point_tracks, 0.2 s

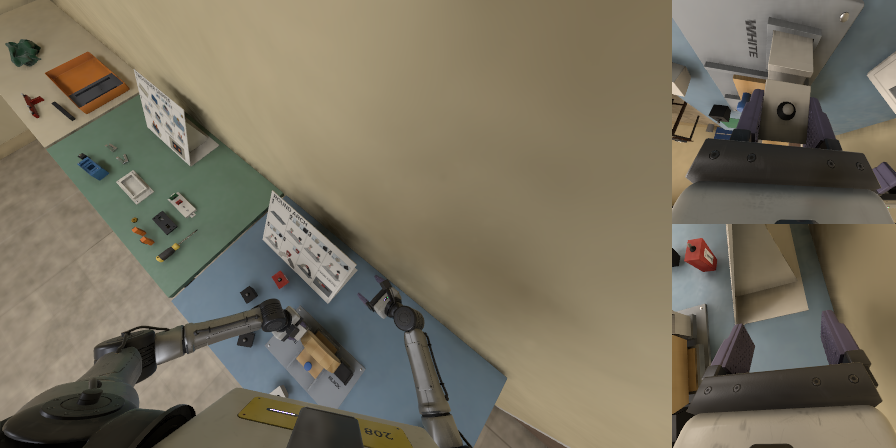R 125 235 814, -57 -33 75, 72 -64 26, 80. L -144 381 815, 31 59 74, 66 -70 28, 45. Base. Head 10 68. Camera 1803, 0 -37 -93
0: (394.7, 308.0, 0.724)
1: (359.8, 297.6, 0.801)
2: (378.5, 278.0, 0.828)
10: (279.1, 318.7, 0.725)
11: (301.6, 320.5, 0.824)
12: (289.0, 335.2, 0.806)
base: (0.000, 0.000, 0.000)
head: (0.175, 1.187)

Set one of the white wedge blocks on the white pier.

0: (394.7, 308.0, 0.724)
1: (359.8, 297.7, 0.801)
2: (378.5, 278.0, 0.827)
10: (280.5, 319.4, 0.732)
11: (301.8, 322.1, 0.829)
12: (291.2, 334.5, 0.813)
